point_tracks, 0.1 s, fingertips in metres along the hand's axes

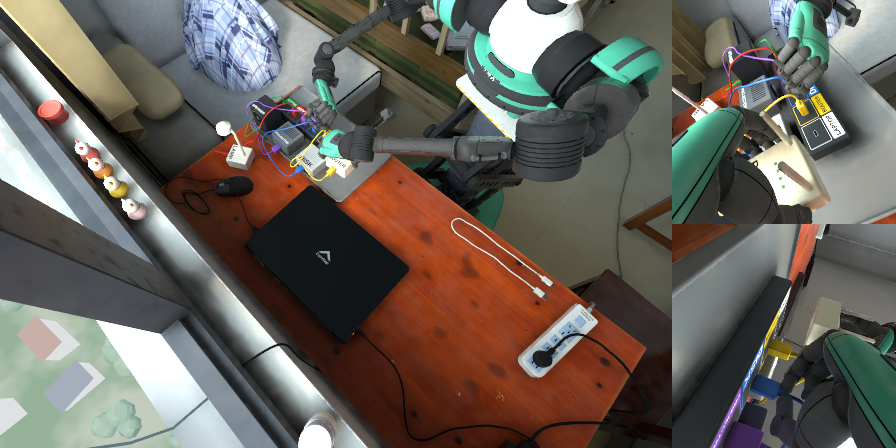R -75 -290 1025, -61 78 14, 72 62 -33, 0, tips 16 37 105, 19 52 108, 7 45 63, -10 43 56, -22 42 51. L 22 -186 924, 15 29 94, 72 62 -31, 63, tips 15 -8 124, 21 -86 125, 4 -86 125, -12 -85 122, -26 -85 110. Base. Camera 878, -3 -41 -91
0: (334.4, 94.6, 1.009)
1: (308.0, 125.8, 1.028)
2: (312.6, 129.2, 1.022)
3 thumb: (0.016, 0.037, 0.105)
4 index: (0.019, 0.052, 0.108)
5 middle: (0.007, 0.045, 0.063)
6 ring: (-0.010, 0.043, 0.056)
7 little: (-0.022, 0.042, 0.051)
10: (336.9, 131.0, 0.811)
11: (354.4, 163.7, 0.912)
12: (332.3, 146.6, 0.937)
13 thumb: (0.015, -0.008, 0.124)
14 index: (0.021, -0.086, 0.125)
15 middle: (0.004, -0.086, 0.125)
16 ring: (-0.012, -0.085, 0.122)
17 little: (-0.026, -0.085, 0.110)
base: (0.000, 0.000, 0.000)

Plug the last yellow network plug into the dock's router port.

0: (334.4, 96.2, 1.014)
1: (308.1, 127.1, 1.034)
2: (312.7, 130.6, 1.027)
3 thumb: (0.019, 0.046, 0.102)
4 index: (0.021, 0.044, 0.103)
5 middle: (0.006, 0.044, 0.064)
6 ring: (-0.011, 0.044, 0.055)
7 little: (-0.021, 0.042, 0.051)
10: (336.5, 131.0, 0.811)
11: (352.0, 162.1, 0.914)
12: (333.9, 148.1, 0.935)
13 thumb: (0.019, -0.068, 0.101)
14 index: (0.020, -0.050, 0.117)
15 middle: (0.005, -0.068, 0.122)
16 ring: (-0.012, -0.076, 0.121)
17 little: (-0.026, -0.082, 0.111)
